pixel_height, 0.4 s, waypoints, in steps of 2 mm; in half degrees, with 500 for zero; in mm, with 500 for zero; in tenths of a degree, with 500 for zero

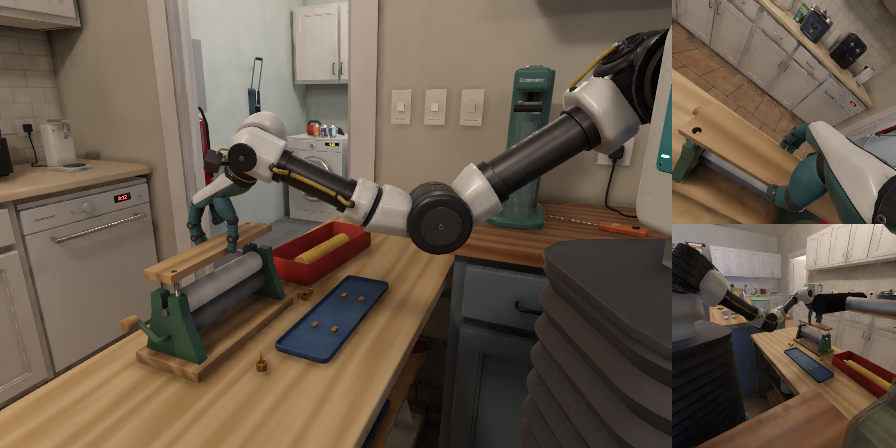R -223 261 736, 0 100 0, -90 0 43, 51, tips 15 13 124, 23 80 126, 7 80 125, -10 43 56, -22 42 51. Base. Camera 1243, 0 29 96, 100 0 0

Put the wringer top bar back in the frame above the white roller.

R216243489500500500485t504544487i498477496m499478494r500500500l501500500 B500500500
